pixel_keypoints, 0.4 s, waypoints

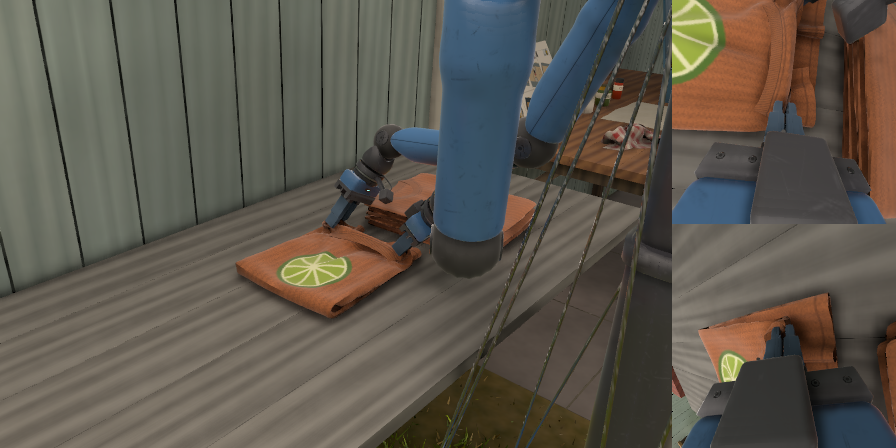R -3 -6 1446, -55 78 30, 61 14 78, 7. L 138 47 1324, -43 49 76, 69 -35 63, 6. Base. Camera 652, 0 -91 -42

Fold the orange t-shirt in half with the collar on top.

R528433504496494505501496501 L597491503569530503561537502 B500500500
